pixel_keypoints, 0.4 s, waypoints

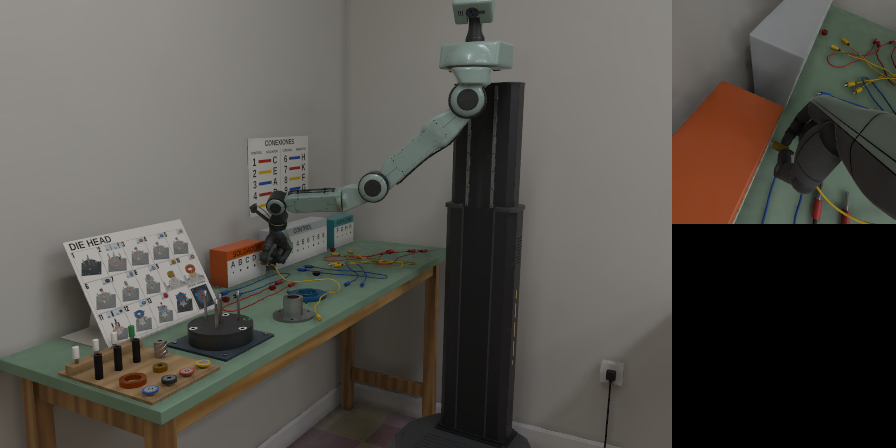R -253 153 2241, -41 91 3, 48 19 85, 0, tips 21 42 129, 24 68 131, 8 54 76, -14 52 68. Base. Camera 586, 0 -98 -18

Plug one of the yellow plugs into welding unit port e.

R443515501t503512494i503487492m500501499r500500499 B500500500
